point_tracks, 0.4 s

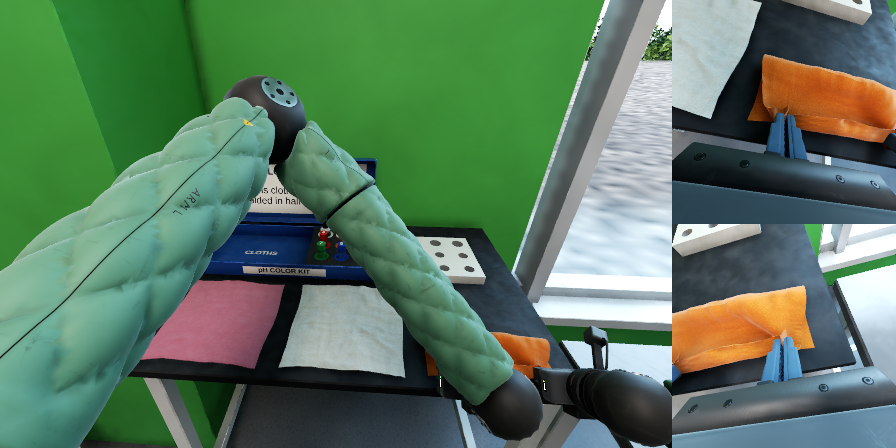R 406 296 617, 5 26 96, 100 3 -6, 3. L 236 292 621, 5 26 96, 100 3 -6, 2. Base. Camera 1388, -1 -87 -50
0: (585.2, 388.6, 0.501)
1: (535.6, 373.2, 0.617)
2: (547.5, 373.9, 0.616)
10: (477.5, 384.6, 0.506)
11: (459.8, 370.8, 0.621)
12: (448.3, 370.1, 0.622)
base: (0.000, 0.000, 0.000)

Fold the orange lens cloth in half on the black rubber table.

0: (584.7, 388.5, 0.502)
1: (535.1, 373.3, 0.618)
2: (547.4, 373.9, 0.617)
10: (477.5, 384.9, 0.505)
11: (460.0, 371.2, 0.620)
12: (447.8, 370.4, 0.622)
